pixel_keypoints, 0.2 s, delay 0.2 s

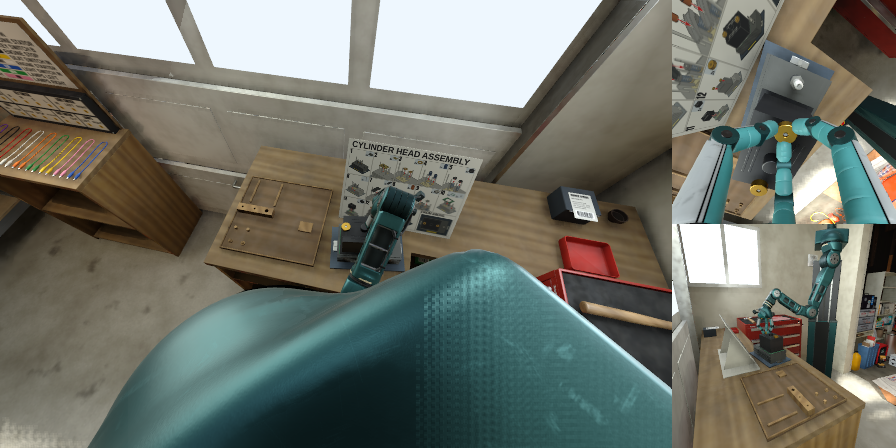R 141 9 771, 1 48 88, -19 86 -47, 19, tips 0 -17 151, 17 10 152, -14 8 151. Base. Head -39 61. Camera 1711, 0 -48 -88

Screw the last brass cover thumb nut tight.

R552471499545497497544509502t500499500i501500500m499500500 B500500500
